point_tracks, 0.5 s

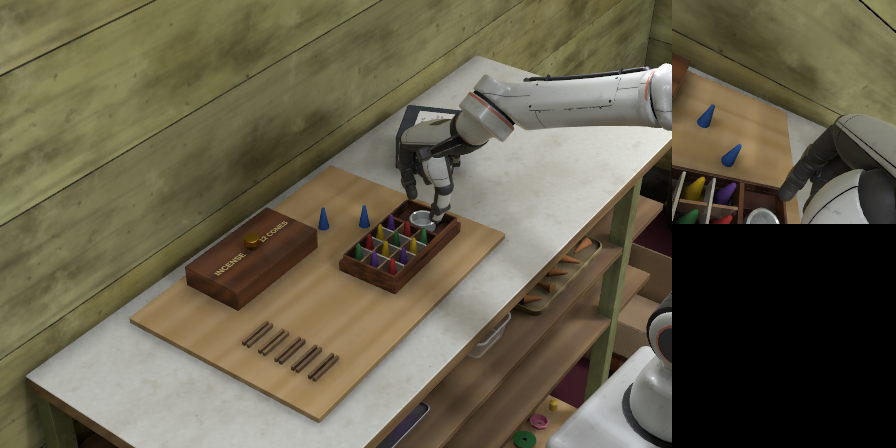R 150 -39 1916, 0 78 63, -50 -55 67, 30, tips 21 31 176, 21 103 178, 9 61 103, -14 57 90, -32 57 81. Camera 1182, -2 -81 -59
0: (426.7, 142.3, 1.841)
1: (431.1, 207.9, 1.899)
2: (414.9, 192.2, 1.933)
3: (0.021, 0.031, 0.176)
4: (0.021, 0.103, 0.178)
5: (0.009, 0.061, 0.103)
6: (-0.014, 0.057, 0.090)
7: (-0.032, 0.057, 0.081)

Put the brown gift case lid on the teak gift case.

0: (426.7, 130.7, 1.828)
1: (431.5, 197.3, 1.886)
2: (414.8, 181.5, 1.921)
3: (0.021, 0.030, 0.176)
5: (0.008, 0.062, 0.105)
6: (-0.014, 0.057, 0.093)
7: (-0.031, 0.056, 0.083)
